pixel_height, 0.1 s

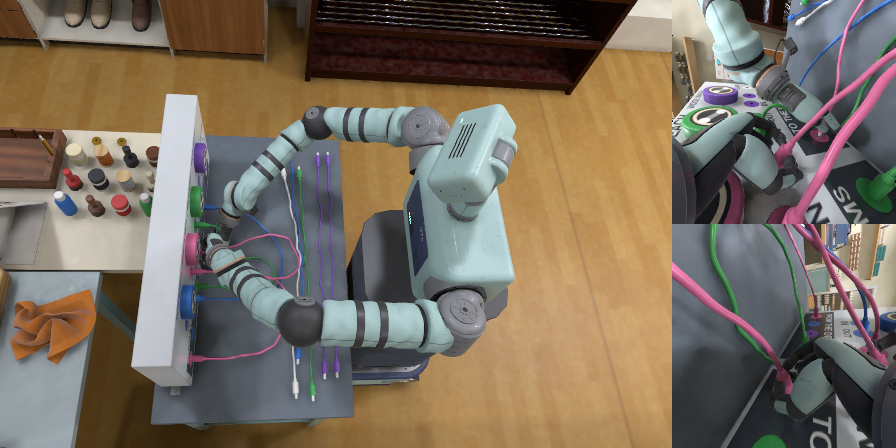R -196 1338 533, -58 82 -2, 4 0 -100, 4, tips 14 27 90, 16 48 92, 5 38 52. L -199 1233 483, -57 82 -3, 4 0 -100, 3, tips 16 -27 90, 18 -49 91, 5 -38 53. Base. Camera 1382, 11 90 43, 99 -12 0

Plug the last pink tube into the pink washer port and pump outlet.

R208249044500500500496t502513494i501488493m500500500 L201250155500500500497t500489495i499509495m500500500 B500500500
